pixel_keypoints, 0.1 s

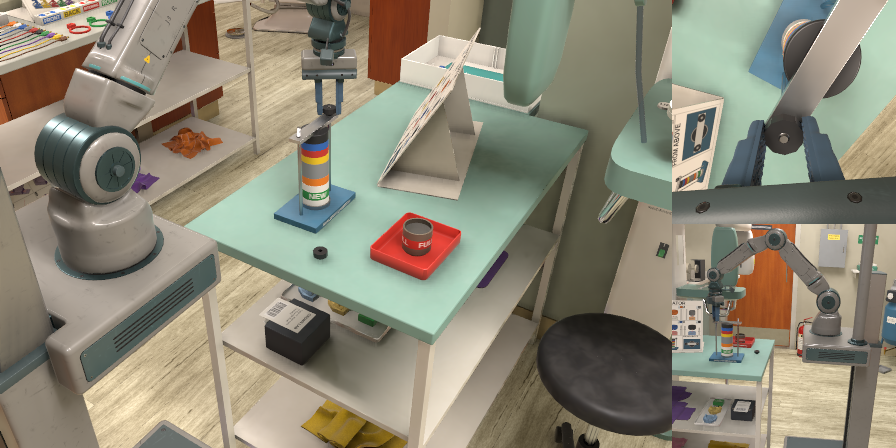R -14 -246 1403, 0 82 57, -100 3 -5, 28. Base. Camera 820, 0 -82 -57

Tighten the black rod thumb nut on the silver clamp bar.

R491244500505322505478329494
